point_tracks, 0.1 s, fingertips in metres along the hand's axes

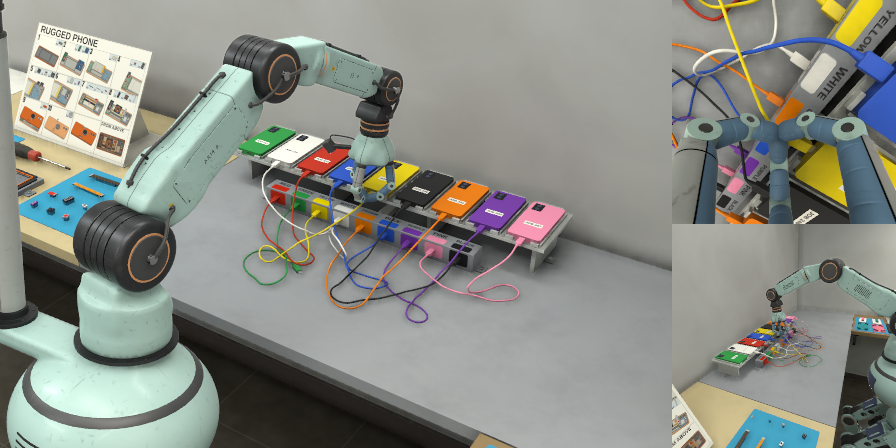R 66 -51 1858, -8 90 42, 51 -32 80, 3, tips 0 -13 132, 8 -2 132, -7 -2 133. Base. Camera 1019, 0 -85 -53
0: (371.5, 145.6, 1.808)
1: (363.3, 200.5, 1.849)
2: (368.5, 197.2, 1.868)
3 thumb: (0.000, -0.013, 0.132)
4 index: (0.008, -0.002, 0.132)
5 middle: (-0.007, -0.002, 0.133)
base: (0.000, 0.000, 0.000)

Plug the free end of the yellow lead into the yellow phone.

0: (372.5, 144.1, 1.814)
1: (364.7, 198.6, 1.857)
2: (369.3, 195.7, 1.872)
3 thumb: (0.000, -0.011, 0.130)
4 index: (0.000, 0.001, 0.129)
5 middle: (0.000, 0.000, 0.129)
